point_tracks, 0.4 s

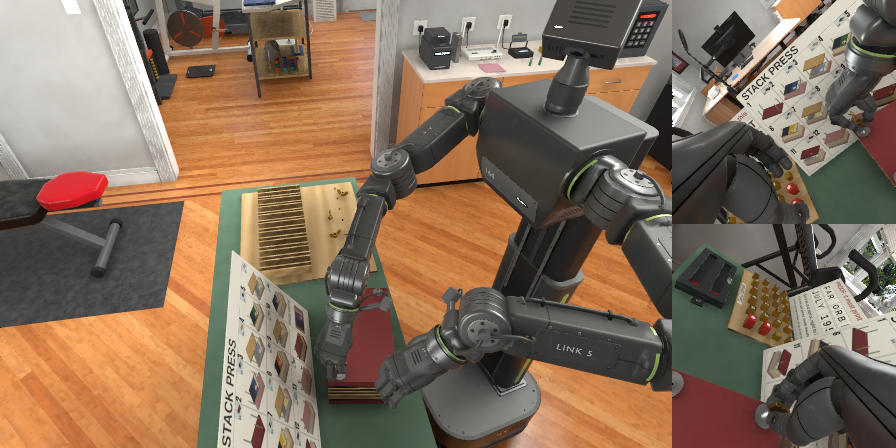R 9 293 837, 2 74 68, -34 64 -69, 4, tips 12 30 104, 20 42 105, 5 51 104, -9 36 47, -18 35 43. L 109 264 679, 2 73 68, 98 -14 12, 34, tips 12 -16 104, 17 -62 106, 4 -62 105, -11 -63 102, -23 -65 92. Base. Camera 922, -2 -74 -68
0: (338.7, 333.9, 0.756)
1: (341.2, 361.4, 0.845)
2: (337.3, 371.7, 0.829)
3: (0.012, 0.030, 0.104)
4: (0.020, 0.042, 0.105)
5: (0.005, 0.051, 0.104)
6: (-0.009, 0.036, 0.047)
7: (-0.018, 0.035, 0.043)
10: (408.3, 343.9, 0.597)
11: (416.6, 379.5, 0.682)
12: (385.0, 385.7, 0.675)
13: (0.012, -0.016, 0.104)
14: (0.017, -0.062, 0.106)
15: (0.004, -0.062, 0.105)
16: (-0.011, -0.063, 0.102)
17: (-0.023, -0.065, 0.092)
base: (0.000, 0.000, 0.000)

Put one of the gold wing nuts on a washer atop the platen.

0: (338.9, 337.1, 0.763)
1: (341.1, 364.8, 0.851)
2: (337.8, 373.4, 0.838)
3: (0.012, 0.038, 0.101)
4: (0.019, 0.041, 0.105)
5: (0.005, 0.044, 0.102)
6: (-0.009, 0.036, 0.046)
10: (408.3, 343.8, 0.597)
11: (416.6, 379.5, 0.682)
12: (385.1, 385.6, 0.675)
14: (0.017, -0.063, 0.106)
17: (-0.023, -0.066, 0.091)
